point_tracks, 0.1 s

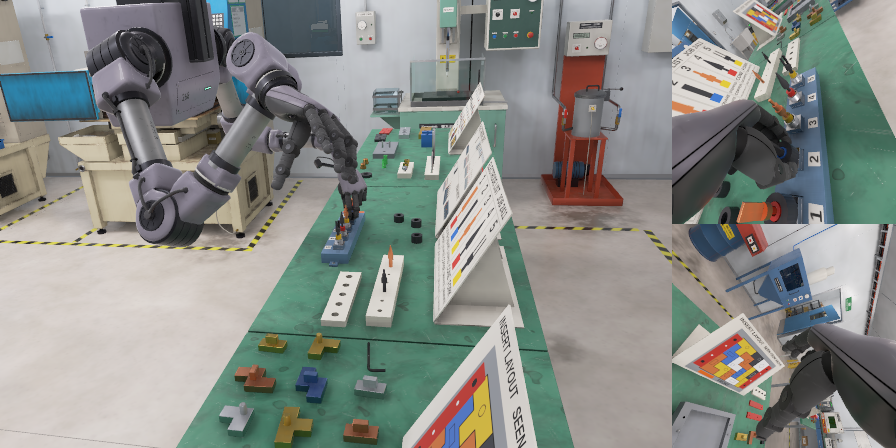R -33 -65 758, -4 98 -22, 88 -7 -47, 96, tips 15 -12 123, 26 105 124, 5 106 125, -16 106 122, -40 102 103. L 41 -33 1682, 6 92 38, -29 -35 89, 24, tips 15 -28 124, 22 -67 125, 5 -68 125, -12 -42 56, -28 -40 51. Base. Camera 666, -6 -92 -38
0: (315.6, 98.2, 0.784)
1: (277.4, 181.0, 0.786)
2: (348.0, 172.1, 0.731)
3: (0.015, -0.012, 0.123)
4: (0.026, 0.105, 0.124)
5: (0.005, 0.106, 0.125)
6: (-0.016, 0.106, 0.122)
7: (-0.040, 0.102, 0.103)
10: (346.1, 175.8, 1.636)
11: (346.0, 210.1, 1.701)
12: (350.5, 214.8, 1.662)
13: (0.015, -0.028, 0.124)
14: (0.022, -0.067, 0.125)
15: (0.005, -0.068, 0.125)
16: (-0.012, -0.042, 0.056)
17: (-0.028, -0.040, 0.051)
base: (0.000, 0.000, 0.000)

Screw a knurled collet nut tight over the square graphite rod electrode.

0: (315.8, 98.2, 0.785)
1: (277.6, 181.0, 0.786)
2: (348.2, 172.0, 0.731)
10: (346.5, 175.8, 1.637)
11: (347.7, 210.7, 1.696)
12: (349.4, 214.0, 1.669)
13: (0.017, -0.052, 0.116)
14: (0.021, -0.055, 0.122)
15: (0.005, -0.057, 0.121)
17: (-0.027, -0.040, 0.051)
